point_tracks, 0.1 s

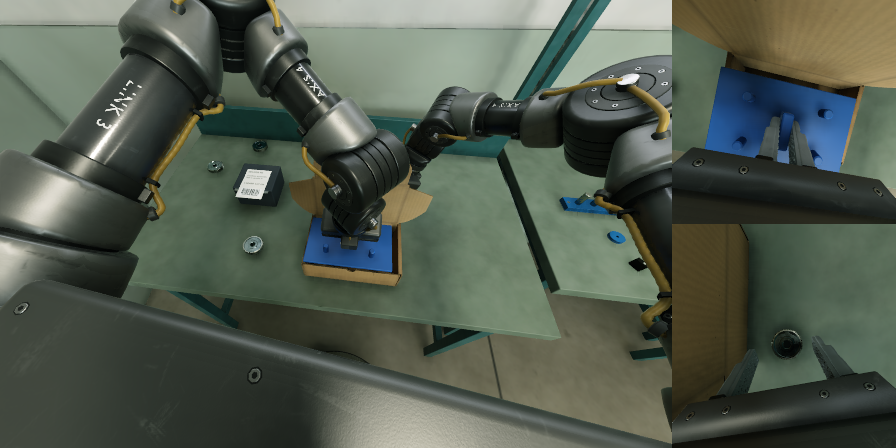R 137 -73 700, -34 57 75, -13 -81 57, 75. L 33 30 566, 3 30 95, 99 11 -7, 14. Base. Camera 610, 0 -57 -82
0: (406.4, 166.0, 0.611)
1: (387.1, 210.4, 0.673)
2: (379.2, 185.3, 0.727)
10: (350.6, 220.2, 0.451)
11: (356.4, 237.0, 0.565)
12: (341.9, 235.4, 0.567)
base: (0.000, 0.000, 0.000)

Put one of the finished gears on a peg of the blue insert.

0: (406.0, 165.9, 0.611)
1: (386.7, 210.3, 0.673)
2: (378.8, 185.2, 0.727)
10: (355.0, 222.2, 0.464)
11: (357.7, 235.8, 0.579)
12: (349.2, 234.9, 0.580)
